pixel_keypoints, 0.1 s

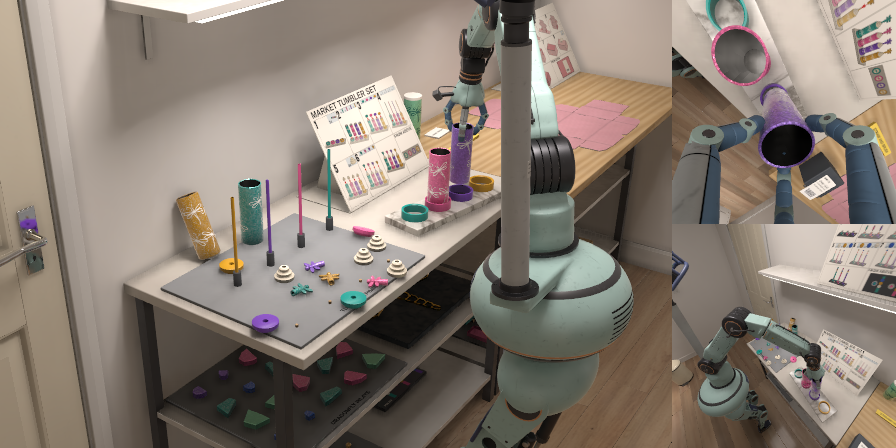R 344 -251 2414, -5 84 55, 22 -52 82, 51, tips 0 -33 146, 30 18 146, -29 17 146. Base. Camera 1057, 0 -90 -44

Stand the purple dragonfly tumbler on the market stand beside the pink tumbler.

R632305501625372504627358499t500518493i478485491m520488492 B500500500
